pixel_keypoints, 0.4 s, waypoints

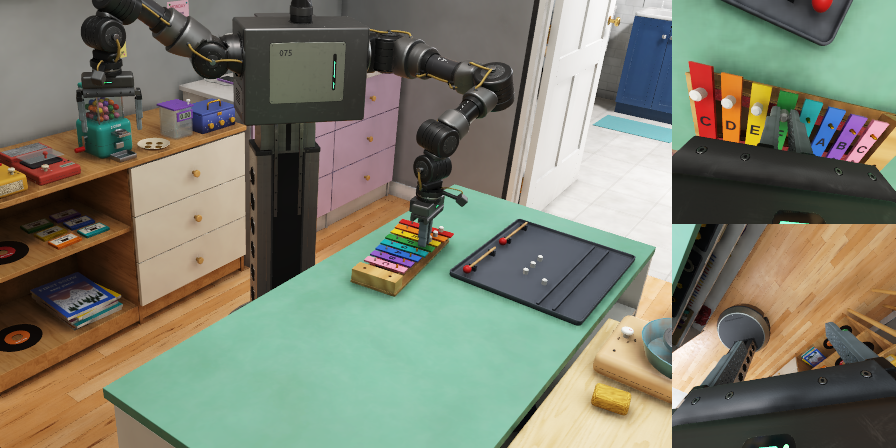R -519 -229 1637, -5 90 44, -95 9 -29, 110. L 233 44 1864, -5 90 44, -50 36 -79, 13. Base. Camera 1688, 5 -90 -44

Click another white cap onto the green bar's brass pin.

R272275499306349499248354499 L591461500585526502588521497 B500500500
